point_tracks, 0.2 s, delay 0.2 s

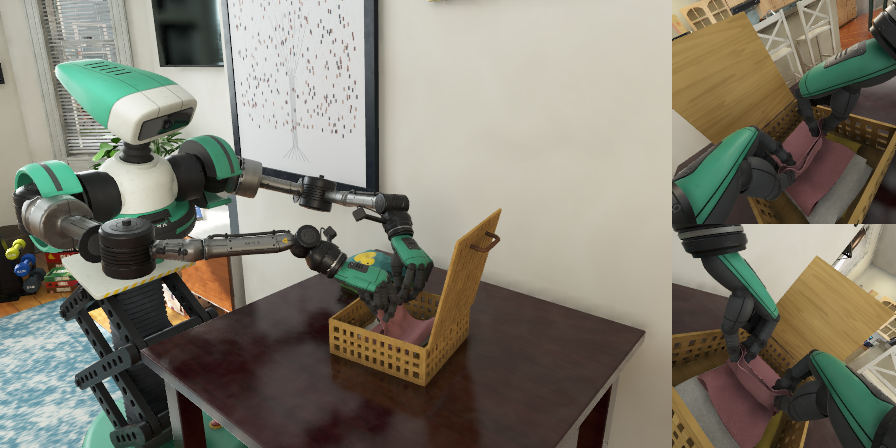R 97 185 1080, 31 91 27, 92 -22 -33, 0, tips 14 39 125, 25 50 126, 7 52 126, -10 43 56, -22 41 51. L 147 162 1154, -12 99 12, -50 -16 85, 0, tips 17 -39 124, 25 -52 126, 3 -44 124, -10 -43 56, -22 -42 51. Camera 1352, -3 -95 -32
0: (365.1, 261.0, 1.048)
1: (377.7, 313.9, 1.083)
2: (387.0, 312.3, 1.076)
3: (0.014, 0.039, 0.125)
4: (0.025, 0.050, 0.126)
5: (0.007, 0.052, 0.126)
6: (-0.010, 0.043, 0.056)
7: (-0.022, 0.041, 0.051)
10: (409.4, 243.4, 1.140)
11: (399.1, 295.6, 1.163)
12: (404.7, 298.2, 1.146)
13: (0.017, -0.039, 0.124)
14: (0.025, -0.052, 0.126)
15: (0.003, -0.044, 0.124)
16: (-0.010, -0.043, 0.056)
17: (-0.022, -0.042, 0.051)

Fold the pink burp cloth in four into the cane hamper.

0: (364.2, 265.5, 1.052)
1: (374.7, 318.0, 1.089)
2: (384.0, 316.7, 1.083)
3: (0.017, 0.060, 0.117)
4: (0.021, 0.040, 0.121)
5: (0.005, 0.042, 0.121)
7: (-0.021, 0.041, 0.052)
10: (407.9, 248.3, 1.146)
11: (396.8, 299.5, 1.172)
12: (402.2, 302.4, 1.155)
13: (0.017, -0.057, 0.117)
14: (0.022, -0.042, 0.122)
15: (0.005, -0.038, 0.121)
17: (-0.021, -0.041, 0.051)
